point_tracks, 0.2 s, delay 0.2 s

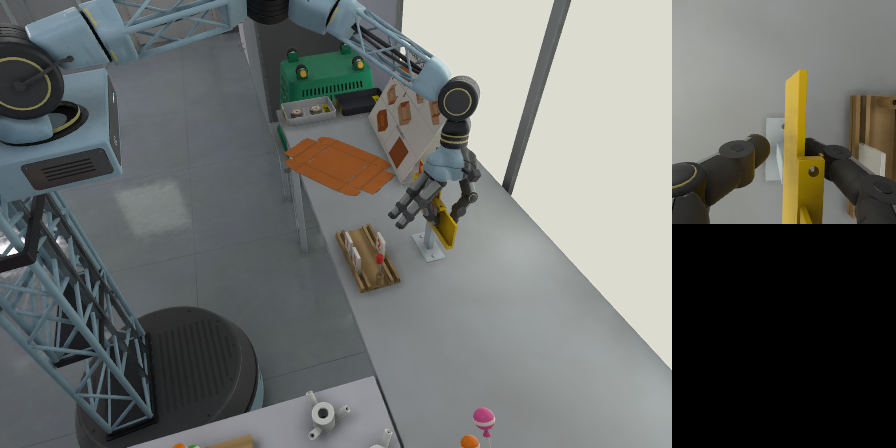R 260 -19 1039, 1 88 47, -97 12 -22, 23, tips 0 -25 175, 30 124 157, 0 22 178, -30 119 162. Base. Camera 844, -4 -73 -68
0: (449.5, 167.8, 0.983)
1: (451.9, 214.1, 1.044)
2: (435.4, 216.3, 1.035)
3: (0.000, -0.025, 0.175)
4: (0.030, 0.124, 0.157)
5: (0.000, 0.022, 0.178)
6: (-0.030, 0.119, 0.162)
base: (0.000, 0.000, 0.000)

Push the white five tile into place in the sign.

0: (449.7, 168.3, 0.979)
1: (453.5, 214.6, 1.041)
2: (434.0, 217.2, 1.030)
3: (0.000, -0.029, 0.175)
4: (0.030, 0.124, 0.158)
5: (0.000, 0.027, 0.178)
6: (-0.030, 0.124, 0.157)
